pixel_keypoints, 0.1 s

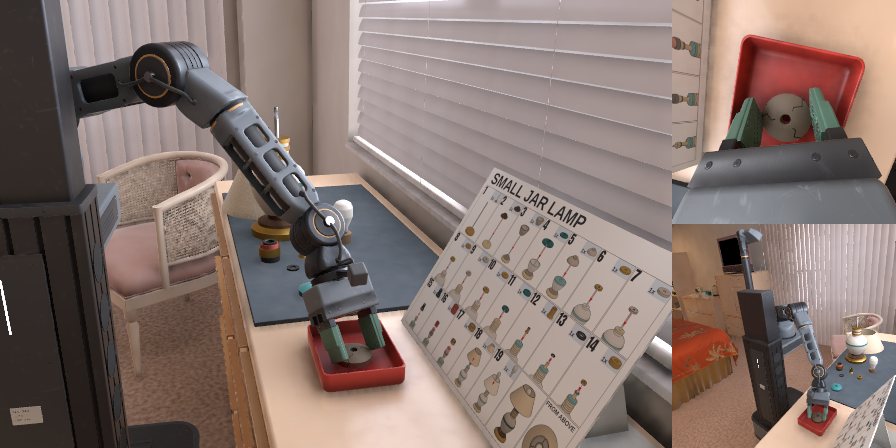R 31 185 901, 32 93 -19, -83 18 -52, 56. Base. Camera 498, 0 -94 -33

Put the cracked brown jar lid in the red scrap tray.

R494572501538675499500694502 B500500500
